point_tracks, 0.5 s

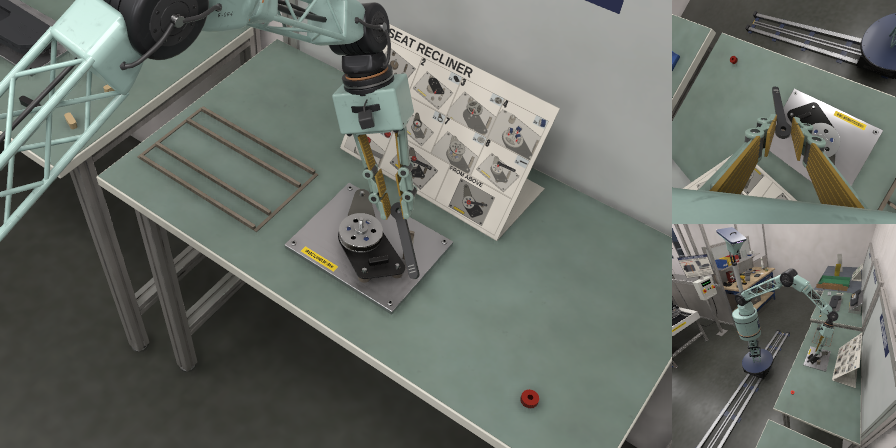R 111 -37 1584, 22 87 44, -91 3 40, 30. Base. Camera 2242, 0 -64 -77
0: (381.7, 145.0, 1.531)
1: (407.0, 202.8, 1.574)
2: (381.7, 203.8, 1.594)
base: (0.000, 0.000, 0.000)

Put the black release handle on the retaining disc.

0: (338.1, 144.1, 1.583)
1: (377.4, 192.5, 1.615)
2: (360.1, 203.3, 1.611)
